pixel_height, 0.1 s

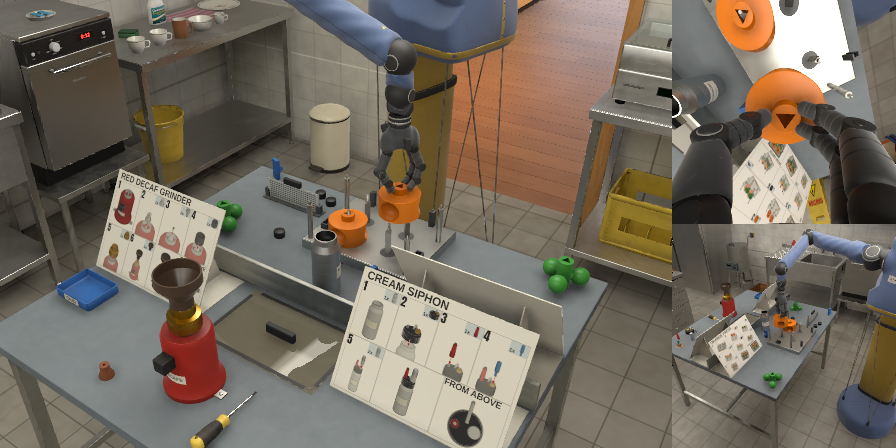R 168 915 1635, 3 100 -3, 91 -2 42, 31, tips 0 -27 177, 15 26 178, -15 27 178. Base. Camera 1192, 0 54 84, 100 1 0

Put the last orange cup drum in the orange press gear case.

R390186258503502504485t500522492i500484495m500482493 B500500500
